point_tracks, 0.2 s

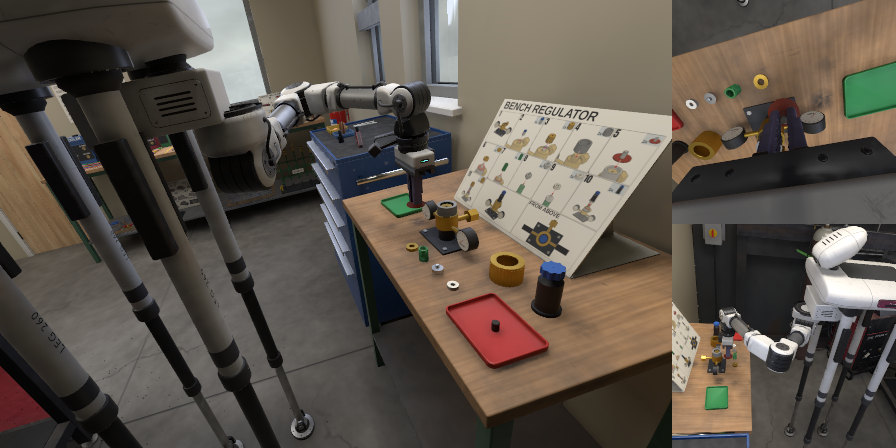R 192 -63 749, 17 87 46, -21 -42 88, 10. Base. Camera 1282, -17 -87 -46
0: (411.8, 147.9, 0.694)
1: (417.3, 199.0, 0.736)
2: (411.8, 194.6, 0.762)
base: (0.000, 0.000, 0.000)

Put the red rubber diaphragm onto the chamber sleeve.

0: (430.0, 138.3, 0.670)
1: (433.6, 191.0, 0.717)
2: (429.4, 188.1, 0.734)
